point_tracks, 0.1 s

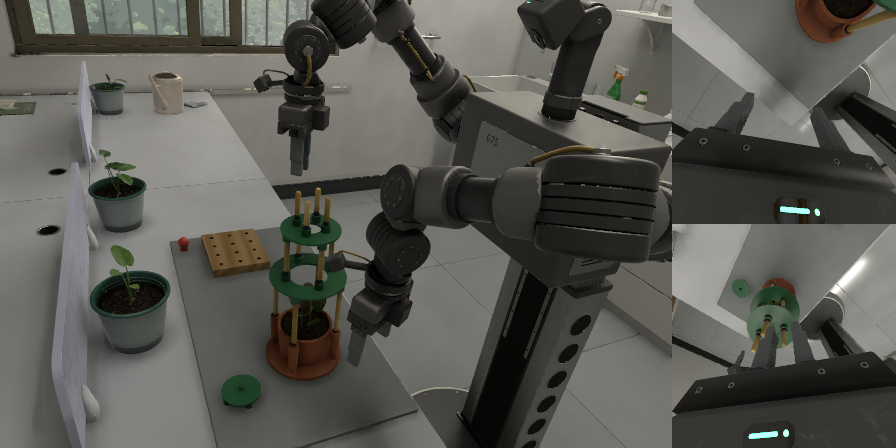R -66 -106 884, -8 87 49, 28 -45 85, 22. L 56 197 807, -15 83 54, 60 -36 72, 80. Base. Camera 773, 8 -87 -49
0: (302.0, 99.2, 0.825)
1: (294.7, 168.8, 0.866)
2: (302.6, 160.8, 0.901)
10: (383.7, 287.0, 0.742)
11: (384.5, 326.5, 0.843)
12: (351.4, 358.4, 0.771)
base: (0.000, 0.000, 0.000)

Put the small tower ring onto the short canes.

0: (302.9, 89.2, 0.882)
1: (296.2, 155.0, 0.923)
2: (303.5, 148.0, 0.959)
10: (345.5, 293.1, 0.753)
11: (348.9, 326.3, 0.863)
12: (307.6, 362.4, 0.781)
